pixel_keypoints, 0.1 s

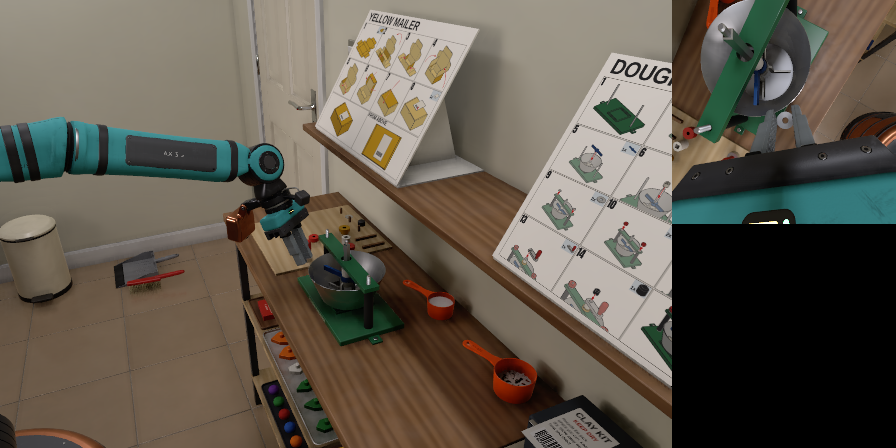R -73 72 1198, 40 88 25, -44 42 -79, 22. Base. Camera 722, -2 -89 -45

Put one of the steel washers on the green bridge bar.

R467471458493543452484554457 B500500500
